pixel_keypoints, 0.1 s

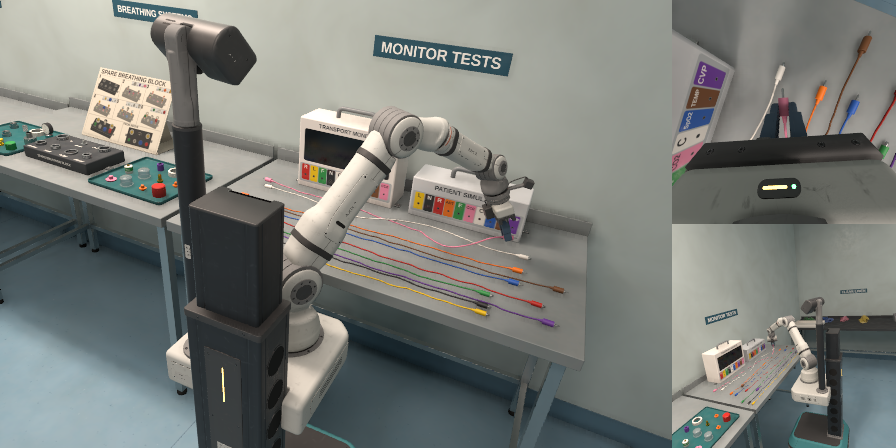R 494 32 1403, 35 83 44, 1 47 -88, 13. Base. Camera 1557, 7 -88 -47

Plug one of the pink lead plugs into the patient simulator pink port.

R654457498659505498663510507 B500500500
